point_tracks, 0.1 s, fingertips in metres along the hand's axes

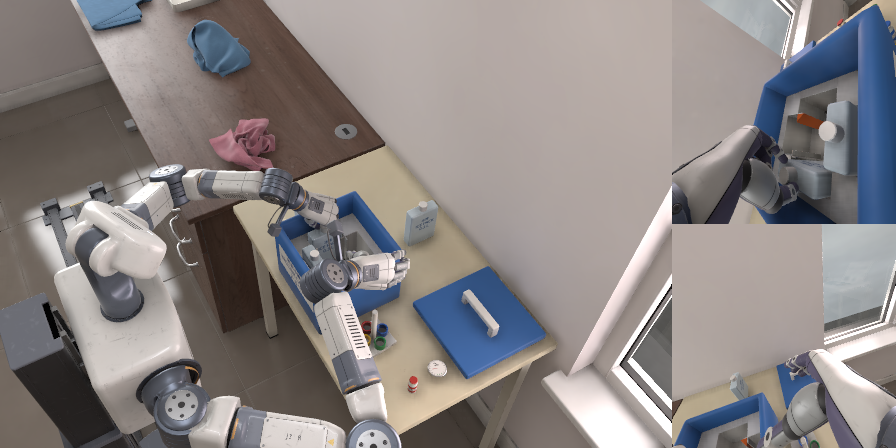R 89 69 1494, 4 -15 99, 100 3 -4, 96, tips 15 -12 123, 21 106 124, 4 106 125, -13 107 122, -28 104 102. L -27 10 1787, 10 34 94, -97 -19 17, 18, tips 15 -24 124, 15 -69 126, 6 -45 64, -10 -42 57, -22 -42 52. Base. Camera 1557, -1 -64 -77
0: (376.4, 266.0, 1.375)
1: (349.0, 253.4, 1.496)
2: (401.7, 254.9, 1.492)
3 thumb: (0.015, -0.012, 0.123)
4 index: (0.021, 0.106, 0.124)
5 middle: (0.004, 0.106, 0.125)
6 ring: (-0.013, 0.107, 0.122)
7 little: (-0.028, 0.104, 0.102)
10: (319.1, 210.4, 1.675)
11: (317.8, 225.2, 1.790)
12: (331.7, 228.0, 1.784)
13 thumb: (0.015, -0.024, 0.124)
14 index: (0.015, -0.069, 0.126)
15 middle: (0.006, -0.045, 0.064)
16 ring: (-0.010, -0.042, 0.057)
17 little: (-0.022, -0.042, 0.052)
base: (0.000, 0.000, 0.000)

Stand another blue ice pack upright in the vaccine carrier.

0: (376.5, 265.8, 1.376)
1: (349.1, 253.3, 1.496)
2: (401.8, 254.7, 1.492)
10: (319.1, 210.8, 1.676)
11: (316.9, 225.6, 1.792)
12: (332.4, 228.6, 1.785)
13 thumb: (0.015, -0.021, 0.124)
14 index: (0.015, -0.072, 0.126)
15 middle: (0.006, -0.044, 0.069)
16 ring: (-0.010, -0.041, 0.061)
17 little: (-0.022, -0.040, 0.056)
